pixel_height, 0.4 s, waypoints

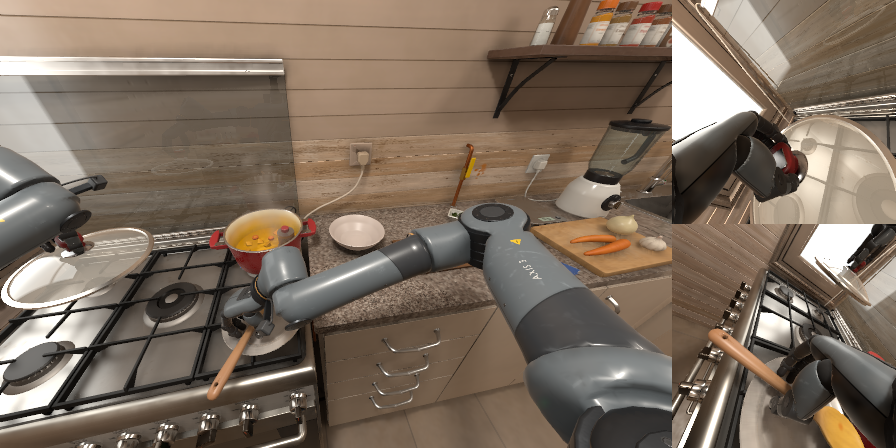R -197 486 284, 0 100 -2, -98 0 18, 30, tips 17 24 123, 26 70 124, 6 70 124, -15 70 121. L -567 303 375, -11 99 6, 85 12 -51, 28, tips 17 -22 123, 26 -69 124, 6 -64 123, -14 -62 121. Base. Head -15 34. Camera 519, 0 56 83, 100 0 0

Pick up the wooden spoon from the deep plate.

R248330034500500500493t500505500i500496500m500496500r501494500 L070241218500500500485t503475494i499517496m500510495r500500500 B500500500 E500500
